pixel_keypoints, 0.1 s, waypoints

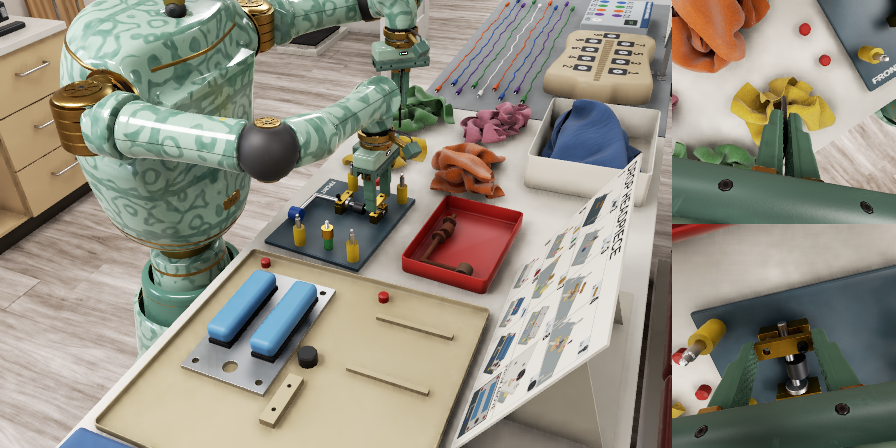R 85 -52 1254, 7 82 57, -49 52 -70, 51. L 137 -268 1346, 5 82 57, -99 13 -11, 4. Base. Camera 737, -6 -82 -57

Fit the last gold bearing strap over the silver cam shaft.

R539384502548453499534476504 L563229500559312500567310500 B500500500
